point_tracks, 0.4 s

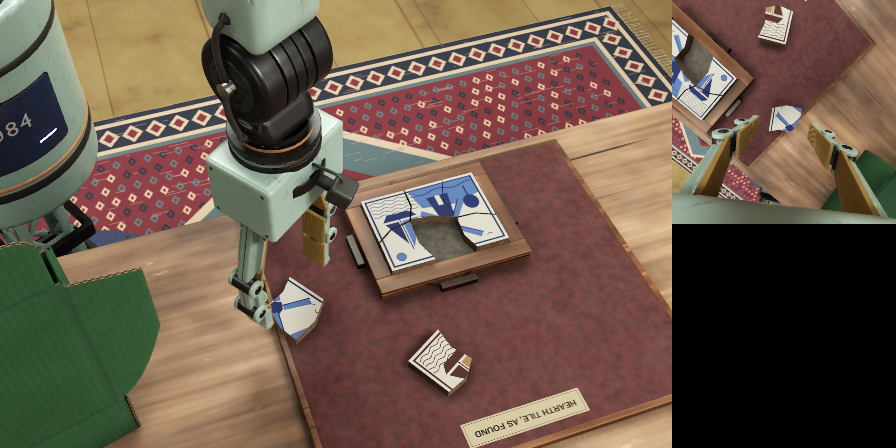R -57 65 981, 1 61 79, -59 65 -49, 97. Camera 900, 0 -61 -79
0: (281.3, 215.0, 0.886)
1: (316.6, 245.0, 1.010)
2: (256.1, 311.8, 0.952)

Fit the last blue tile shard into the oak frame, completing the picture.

0: (281.9, 220.8, 0.892)
1: (317.2, 250.7, 1.016)
2: (254.8, 315.6, 0.959)
